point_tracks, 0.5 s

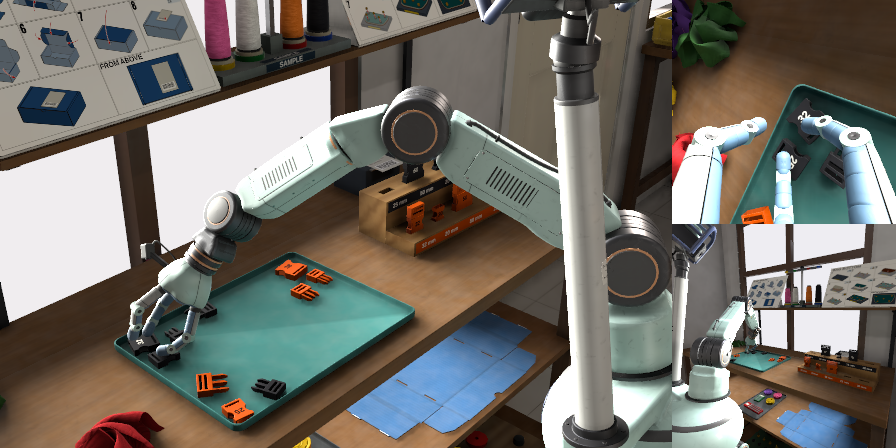R -316 191 1457, -58 81 12, 59 31 75, 45, tips 0 -31 147, 27 15 146, -27 15 146. Base. Camera 879, -1 -89 -46
0: (187.9, 279.0, 1.442)
1: (133.6, 331.5, 1.433)
2: (162.6, 339.6, 1.482)
3: (0.000, -0.031, 0.147)
4: (0.027, 0.015, 0.146)
5: (-0.027, 0.015, 0.146)
base: (0.000, 0.000, 0.000)

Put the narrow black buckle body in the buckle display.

0: (194.7, 283.1, 1.431)
1: (139.7, 335.9, 1.421)
2: (169.4, 344.1, 1.472)
4: (0.026, 0.015, 0.146)
5: (-0.028, 0.017, 0.147)
